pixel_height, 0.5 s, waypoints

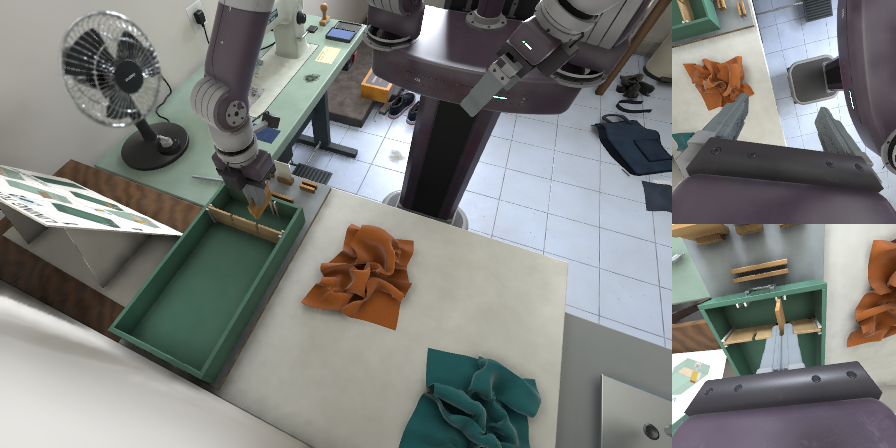R -181 527 410, 0 100 0, 93 0 -38, 4. L 233 336 463, -28 94 20, 72 7 69, 94. Base. Camera 657, -3 84 54, 100 4 0

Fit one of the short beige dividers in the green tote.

R255197130499503501496 L489090321 B500500500
